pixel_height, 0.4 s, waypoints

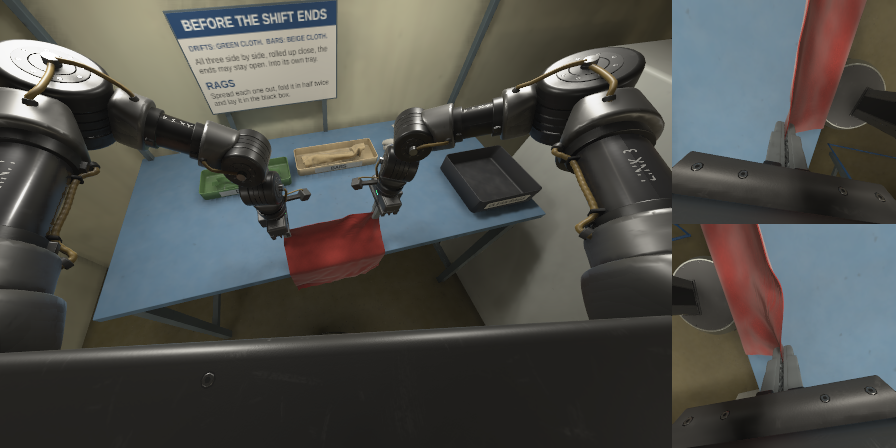R 122 568 401, -11 99 3, -24 -5 97, 2. L -145 569 335, 6 100 6, 22 5 -97, 2. Base. Head -3 57. Camera 672, 0 84 54, 100 0 0

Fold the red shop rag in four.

R381227089526500507503 L290246088528501499501 B500500500
